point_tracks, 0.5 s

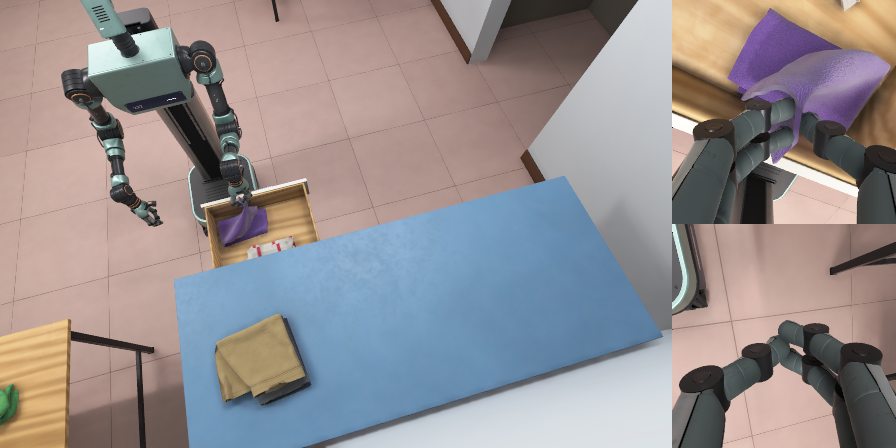R -873 -11 1824, 32 54 78, 19 77 -61, 0, tips 0 -5 144, 12 4 147, -12 3 147. L -407 -97 1643, 1 50 86, -75 58 -33, 1, tips 0 19 144, 12 1 145, -12 1 144. Base. Camera 2301, -4 -40 -91
0: (139.7, 206.9, 1.730)
1: (157.8, 219.3, 1.830)
2: (157.4, 222.4, 1.818)
3: (0.000, -0.005, 0.144)
4: (0.012, 0.004, 0.147)
5: (-0.012, 0.003, 0.147)
10: (236.7, 185.1, 1.539)
11: (241.2, 202.4, 1.639)
12: (245.0, 199.8, 1.646)
13: (0.000, 0.019, 0.144)
14: (0.012, 0.001, 0.145)
15: (-0.012, 0.001, 0.144)
base: (0.000, 0.000, 0.000)

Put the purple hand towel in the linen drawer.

0: (139.7, 206.9, 1.731)
1: (157.8, 219.3, 1.830)
2: (157.4, 222.4, 1.818)
4: (0.012, 0.003, 0.146)
5: (-0.012, 0.001, 0.146)
10: (240.1, 184.9, 1.542)
11: (247.8, 202.0, 1.642)
12: (251.6, 199.6, 1.646)
13: (0.000, -0.007, 0.132)
14: (0.012, 0.019, 0.135)
15: (-0.012, 0.017, 0.135)
